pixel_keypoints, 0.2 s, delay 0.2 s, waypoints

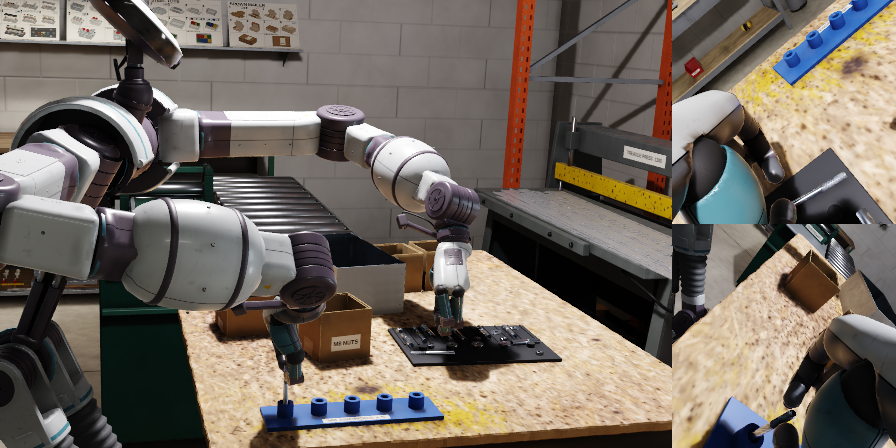R -73 240 1414, 9 94 33, -24 -30 92, 7, tips 24 39 133, 26 77 135, 9 54 92. L 206 205 1713, -5 96 27, -5 -27 96, 7, tips 25 -38 133, 26 -78 135, 9 -54 92. Base. Camera 615, 4 -98 -21

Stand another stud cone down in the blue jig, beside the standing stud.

R445615499455722501452713497t500500500i500500500m500500500 L610569500604654498606660502t500500500i501501500m500500500 B500500500
